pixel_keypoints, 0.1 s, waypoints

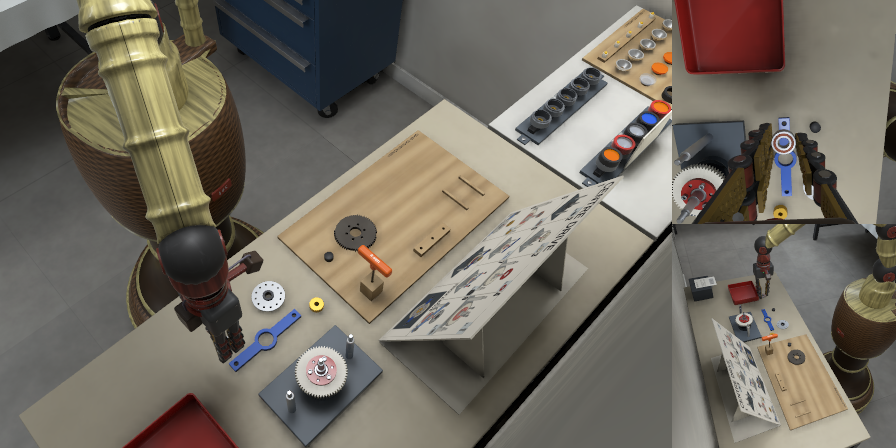R -186 191 969, -2 56 83, -70 -60 39, 25. Base. Camera 1039, 1 -56 -83

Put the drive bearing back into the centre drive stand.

R428629473438685481429671471 B500499500
